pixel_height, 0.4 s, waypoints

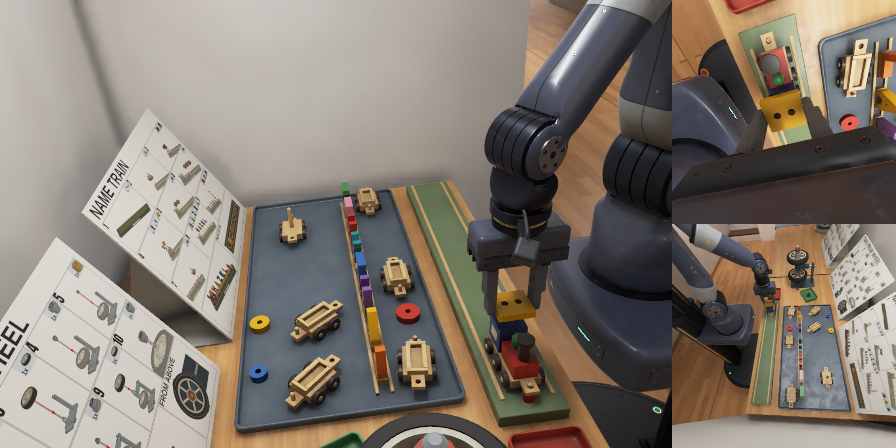R 181 486 562, -1 100 0, -100 -1 -9, 47. Base. Camera 601, -5 52 85, 99 10 0

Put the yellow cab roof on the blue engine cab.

R509300113500501500490 B501499500
